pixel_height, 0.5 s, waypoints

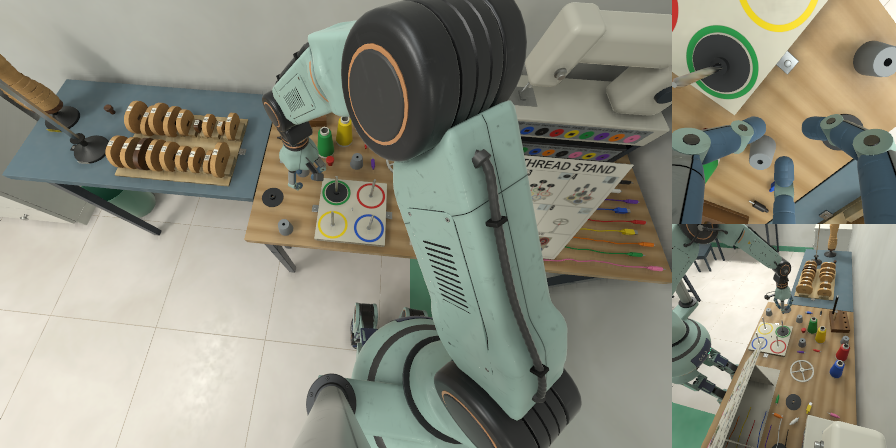R -90 622 386, 0 100 -1, -100 0 -9, 36, tips 0 -26 146, 22 13 146, -22 13 146. Base. Camera 740, 0 93 36, 100 0 0

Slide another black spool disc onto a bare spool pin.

R269190050500479501499t500501500i500500500m500500500 B500500500
